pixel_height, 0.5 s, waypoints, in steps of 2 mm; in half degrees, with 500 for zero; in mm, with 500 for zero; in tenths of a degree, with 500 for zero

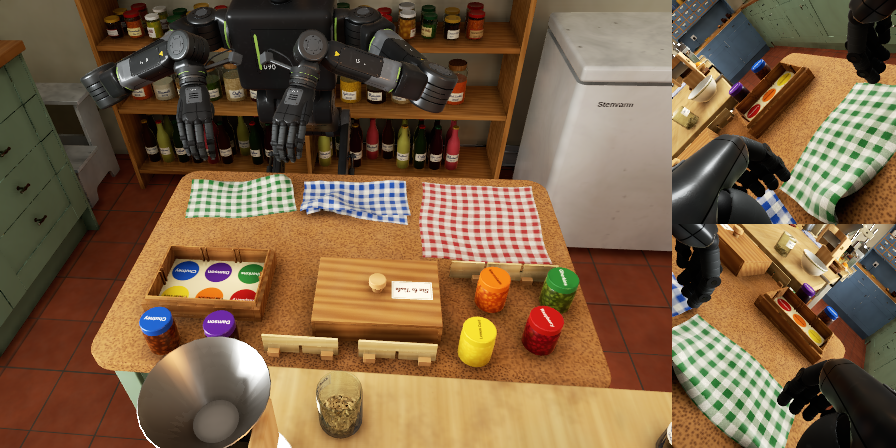R -311 633 1008, 2 100 -9, 16 -9 -98, 55, tips 15 12 124, 21 82 126, 4 82 126, -13 82 122, -28 85 109. L -129 633 989, -3 100 -8, 36 9 93, 56, tips 15 -11 124, 21 -82 125, 4 -82 125, -13 -83 122, -28 -85 109. Base. Camera 1590, -2 66 75, 100 3 0

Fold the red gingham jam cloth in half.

R209146478500500500501t500500500i500499500m500499500r500499500l500500500 L288148478500500500501t500500500i500500500m500500500r500500500l500500500 B500608500
